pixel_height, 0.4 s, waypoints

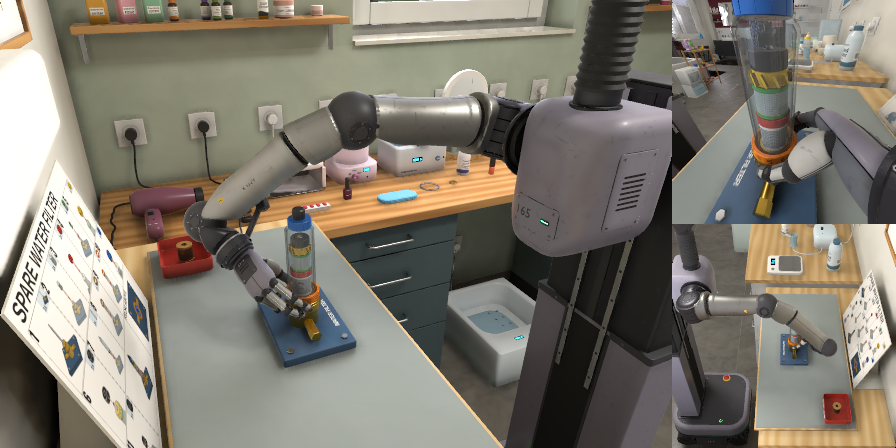R -63 460 651, 73 67 16, 21 0 -98, 54, tips 12 6 105, 20 72 106, 5 72 105, -8 34 55. Base. Camera 533, 0 45 89, 100 1 0

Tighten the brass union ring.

R300296072500600500483t502524497i499489499m499488498r500500496 B500500500
